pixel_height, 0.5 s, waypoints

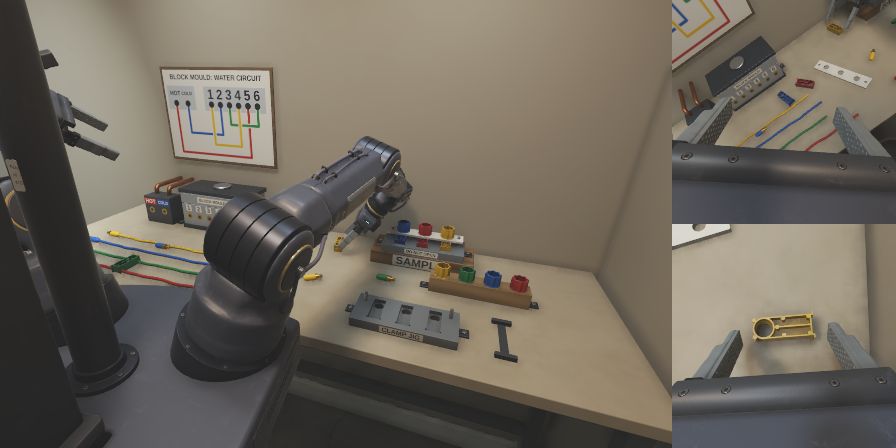R 38 457 998, -63 77 13, 21 0 98, 92. L -478 124 747, 51 57 65, 55 37 -75, 110. Base. Camera 491, 1 38 92, 100 -2 0

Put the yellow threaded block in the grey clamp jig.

R342239024 L104138368 B500500500
